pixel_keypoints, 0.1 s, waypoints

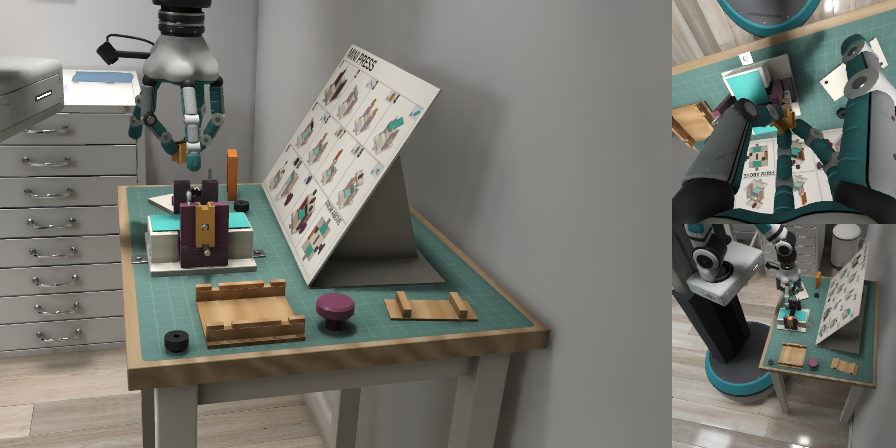R -214 -112 997, -7 93 35, 78 -16 60, 17, tips 0 -15 146, 89 -29 145, 10 14 146, -10 14 146, -90 -29 145. Base. Camera 411, 7 -93 -35

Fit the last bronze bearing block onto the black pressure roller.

R346249496338379504354379489t500514492i500500500m496489494r503488494l500500500 B500500500
